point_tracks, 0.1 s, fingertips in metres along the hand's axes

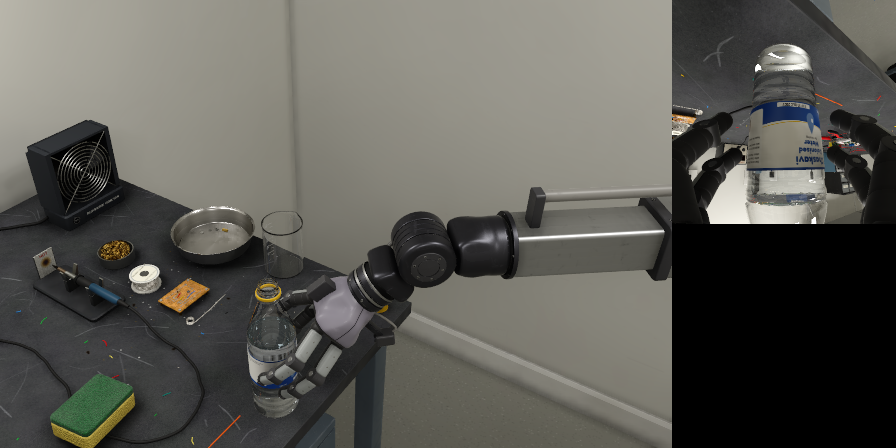R -78 174 899, -74 58 33, 8 57 -82, 85, tips 18 -52 147, 18 48 146, -18 48 146, -18 -48 146. Camera 745, 0 -82 -57
0: (343.6, 305.2, 0.859)
1: (275.5, 327.1, 0.942)
2: (276.5, 384.7, 0.856)
3 thumb: (0.018, -0.052, 0.147)
4 index: (0.018, 0.048, 0.146)
5 middle: (-0.018, 0.048, 0.146)
6 ring: (-0.018, -0.048, 0.146)

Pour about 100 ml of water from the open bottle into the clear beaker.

0: (338.8, 305.7, 0.858)
1: (271.2, 329.6, 0.938)
2: (271.7, 382.9, 0.859)
3 thumb: (0.018, -0.048, 0.147)
4 index: (0.018, 0.043, 0.146)
5 middle: (-0.018, 0.043, 0.146)
6 ring: (-0.018, -0.043, 0.146)
